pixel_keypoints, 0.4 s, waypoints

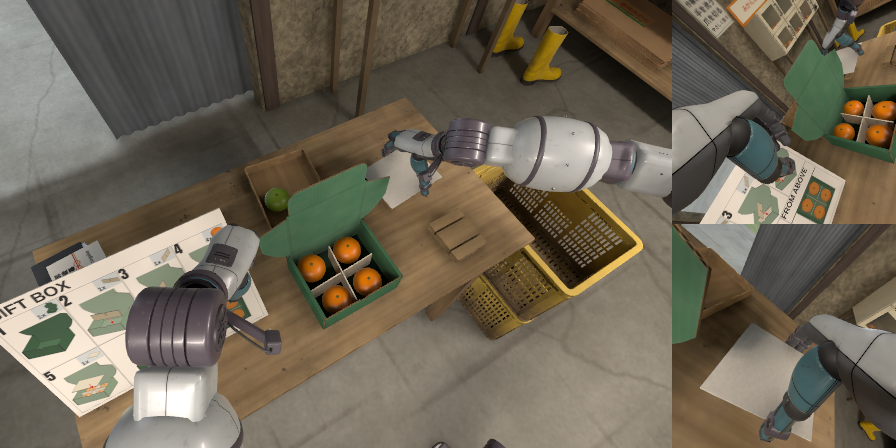R 182 -140 1023, 1 43 90, -57 -74 37, 119, tips 21 -18 150, 30 133 152, 6 133 153. L -162 83 662, -16 35 92, -14 92 -37, 22, tips 21 -37 153, 30 -79 154, 6 -79 155. Base. Camera 910, 5 -49 -87

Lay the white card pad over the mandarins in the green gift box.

R600419418609480439572425427t500504501i500494502m500497501 L414517531406548536418518529t500500500i500500500m500500500 B500500500
